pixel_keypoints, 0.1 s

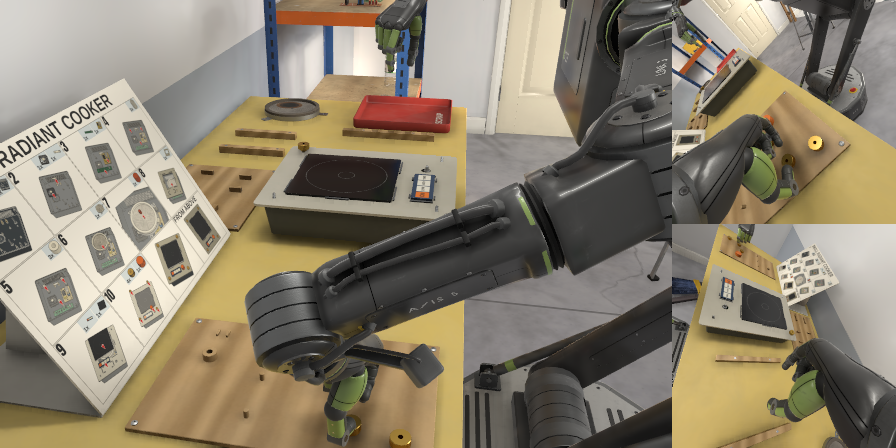R 136 -338 1276, 0 88 48, -68 35 -64, 32, tips 15 14 125, 15 79 126, 6 44 75, -10 40 67, -22 39 60. L 20 204 645, 0 88 48, -38 44 -81, 18, tips 17 -24 106, 17 -70 108, 6 -43 74, -10 -40 66, -21 -39 59. Base. Camera 506, 0 -88 -47

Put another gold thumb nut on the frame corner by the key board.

R567169500570255498557262502t501500500m500500500r500500500l500500500 L519652502512804504523773498i500500500m500500500r500500500l500500500 B500500500
